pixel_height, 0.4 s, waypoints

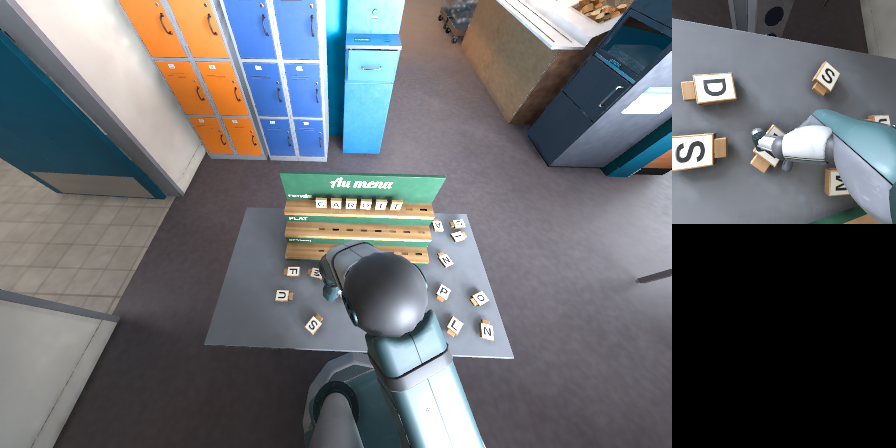R 25 820 245, 44 80 41, -58 60 -55, 0, tips 64 49 110, 21 42 64, 5 41 112. Base. Head 70 58. Camera 828, 0 84 54, 100 0 0

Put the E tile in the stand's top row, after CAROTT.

R342287006500501500500t500501500i499502500m501502502 B500500500 E500500
